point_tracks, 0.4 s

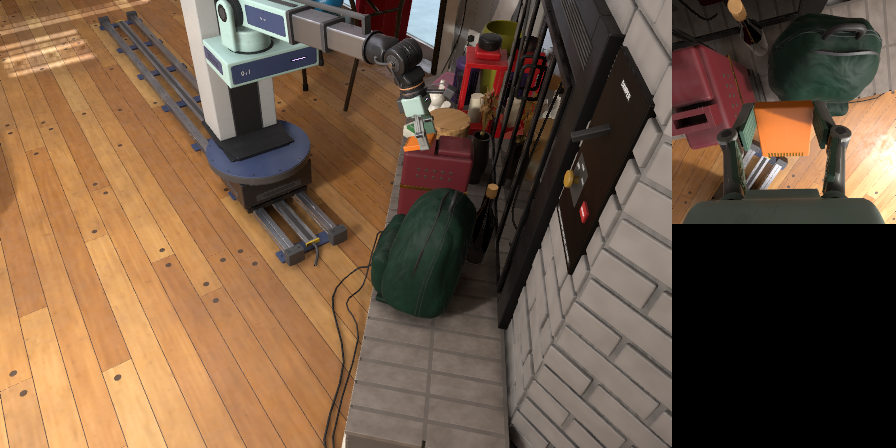R 245 -226 1324, 36 79 51, -38 62 -69, 59. Base. Camera 1214, 0 -73 -69
0: (414.5, 96.6, 1.263)
1: (430.7, 130.6, 1.351)
2: (423.1, 145.4, 1.297)
base: (0.000, 0.000, 0.000)

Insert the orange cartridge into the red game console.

0: (414.5, 96.9, 1.263)
1: (430.2, 131.7, 1.347)
2: (423.6, 144.7, 1.300)
base: (-0.044, -0.001, 0.058)
